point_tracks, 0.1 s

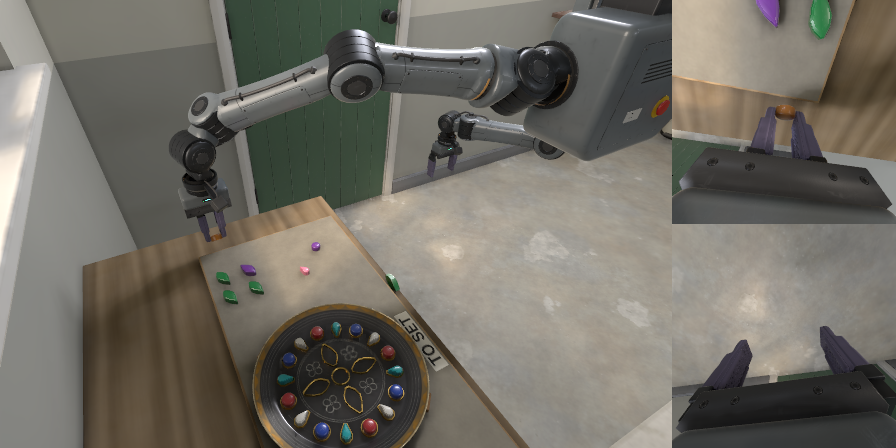R 425 -219 1574, 1 77 64, -88 30 -36, 94. L -278 19 889, 0 77 64, -89 29 -35, 25. Base. Camera 1410, -1 -77 -64
0: (444.9, 142.2, 1.498)
1: (450.7, 165.5, 1.594)
2: (428.5, 172.5, 1.554)
10: (201.8, 187.8, 0.813)
11: (203.7, 234.1, 0.882)
12: (223.1, 228.3, 0.897)
base: (0.000, 0.000, 0.000)

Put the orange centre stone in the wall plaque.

0: (444.9, 142.2, 1.498)
1: (450.7, 165.5, 1.594)
2: (428.5, 172.5, 1.553)
10: (203.3, 186.8, 0.800)
11: (205.1, 232.5, 0.872)
12: (223.7, 227.2, 0.886)
